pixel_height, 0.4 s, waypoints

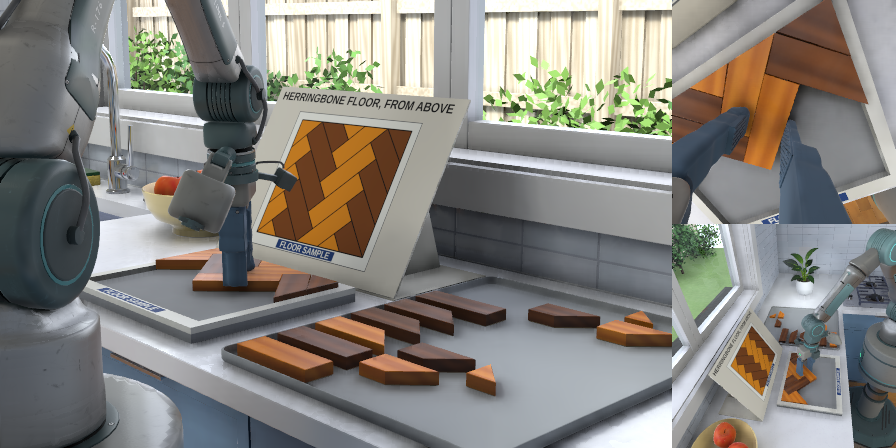R -139 343 1331, 0 100 5, -6 5 -100, 44. Base. Camera 379, 0 20 98, 100 1 0

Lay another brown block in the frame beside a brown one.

R247259061500505500500 B500500500
